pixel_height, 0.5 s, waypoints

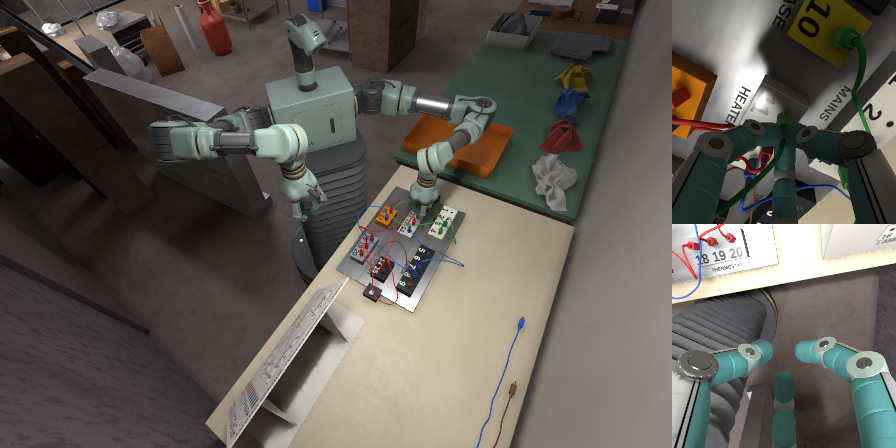R -151 649 531, 0 100 0, -96 0 -27, 23, tips 0 -19 146, 17 9 147, -17 10 147. L 211 867 673, -3 100 -2, 90 4 44, 0, tips 0 9 145, 8 -5 144, -6 -3 144. Base. Camera 947, -8 80 59, 99 10 0

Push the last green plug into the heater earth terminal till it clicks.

R305209299500500500501t500500500i500500500m500500500 L419209088500500500518t500511502i510495502m489493502 B500500500
